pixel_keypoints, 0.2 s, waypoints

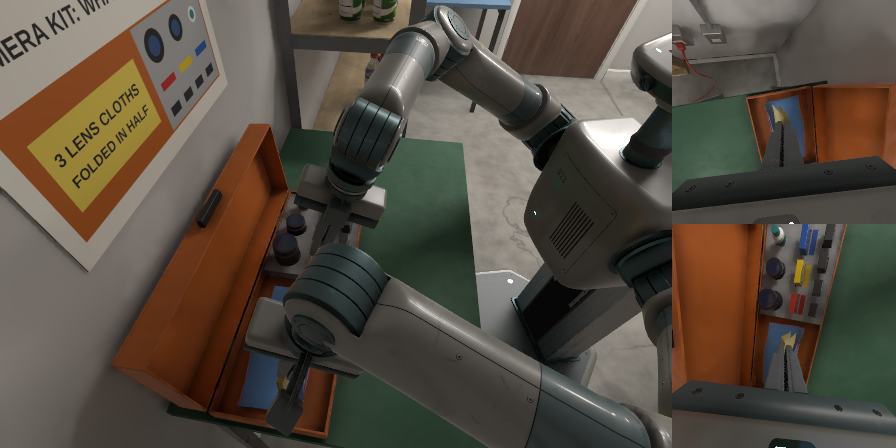R -32 44 629, -28 60 75, 95 30 11, 3. L -68 205 494, -26 56 78, -95 -30 -10, 2. Base. Camera 1503, -2 -65 -76

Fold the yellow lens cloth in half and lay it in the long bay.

R479471516452528511466535514 L441672522416704514433711518 B500500500
